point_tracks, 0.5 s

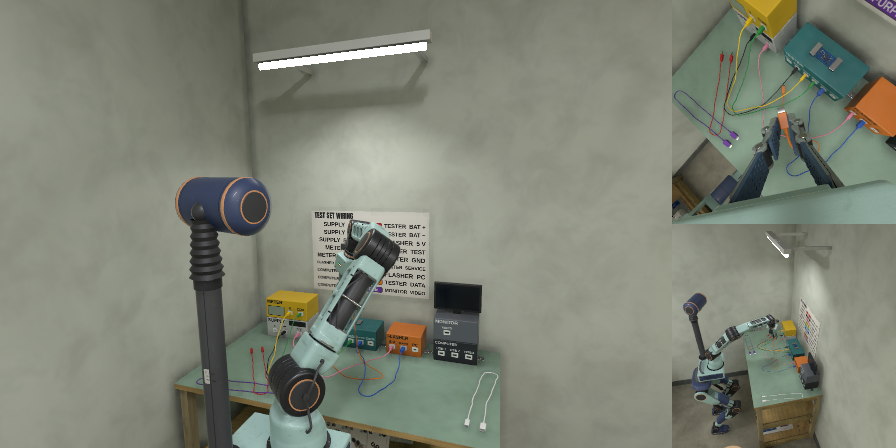R 23 265 1509, -19 87 45, 82 -11 56, 15. Base. Camera 1510, -3 -99 -15
0: (348.0, 268.9, 1.455)
1: (337.4, 297.2, 1.499)
2: (345.3, 295.1, 1.519)
base: (0.000, 0.000, 0.000)

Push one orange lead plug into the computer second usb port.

0: (345.8, 226.5, 1.424)
1: (343.4, 254.6, 1.489)
2: (349.0, 254.5, 1.489)
